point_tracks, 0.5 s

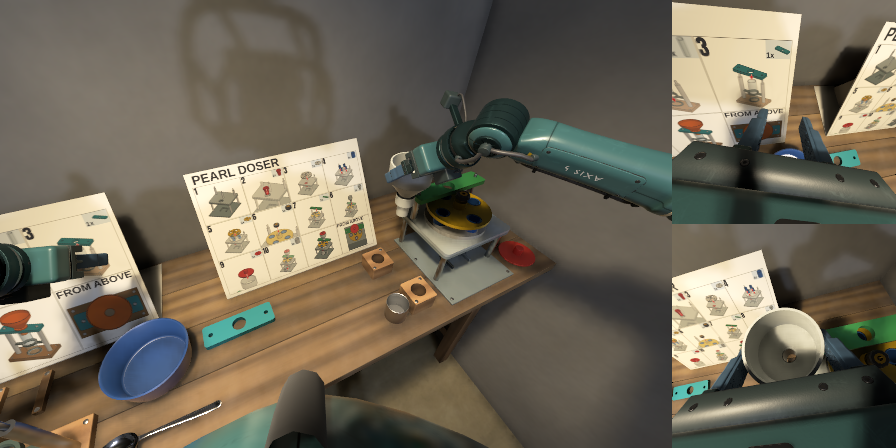R 156 -109 571, -31 9 95, 91 -27 32, 89. L -425 63 459, -11 6 99, 99 -10 12, 44. Base. Camera 577, 0 -74 -67
0: (450.3, 150.9, 0.457)
1: (387.7, 176.4, 0.553)
2: (430.5, 165.3, 0.588)
10: (3.3, 268.2, 0.340)
11: (102.3, 258.4, 0.463)
12: (60.2, 262.7, 0.455)
base: (0.000, 0.000, 0.000)

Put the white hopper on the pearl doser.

0: (495.8, 96.2, 0.437)
1: (424.8, 131.7, 0.535)
2: (462.7, 123.6, 0.566)
10: (3.0, 268.2, 0.340)
11: (102.3, 258.5, 0.463)
12: (60.2, 262.8, 0.455)
